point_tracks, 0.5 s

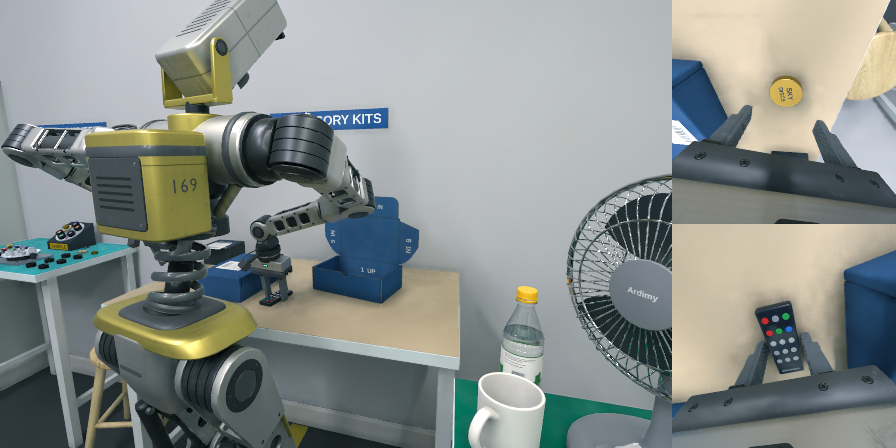R -174 206 1072, 10 94 33, -88 -7 47, 47. L -524 126 1173, 20 87 46, -85 -8 52, 86. Base. Camera 415, -1 -98 -19
0: (268.6, 256.5, 1.032)
1: (284.6, 295.8, 1.056)
2: (266.2, 292.1, 1.087)
10: (154.5, 230.1, 1.118)
11: (160.3, 260.2, 1.200)
12: (180.9, 264.8, 1.146)
base: (0.000, 0.000, 0.000)

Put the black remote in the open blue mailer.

0: (268.5, 256.5, 1.032)
1: (282.9, 295.5, 1.059)
2: (267.6, 292.4, 1.084)
